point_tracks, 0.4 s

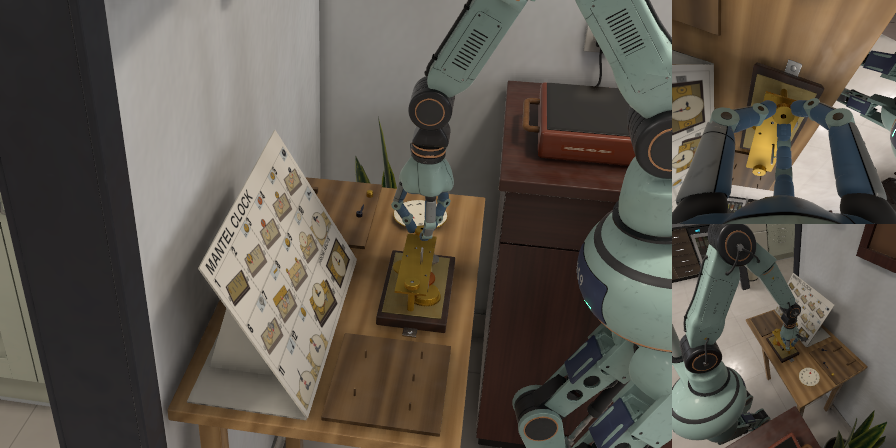R 158 8 1664, -1 84 55, 93 21 -31, 19, tips 0 -19 146, 16 9 146, -14 8 146. Base. Camera 1816, 0 -83 -55
0: (426.0, 170.0, 1.598)
1: (411.5, 225.0, 1.670)
2: (432.1, 229.7, 1.658)
3: (0.000, -0.019, 0.146)
4: (0.016, 0.009, 0.146)
5: (-0.014, 0.008, 0.146)
base: (0.000, 0.000, 0.000)

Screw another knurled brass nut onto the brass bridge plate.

0: (425.9, 173.7, 1.602)
1: (415.3, 229.3, 1.672)
2: (428.0, 232.2, 1.664)
3: (0.000, -0.005, 0.139)
4: (0.001, -0.002, 0.137)
5: (0.001, 0.000, 0.137)
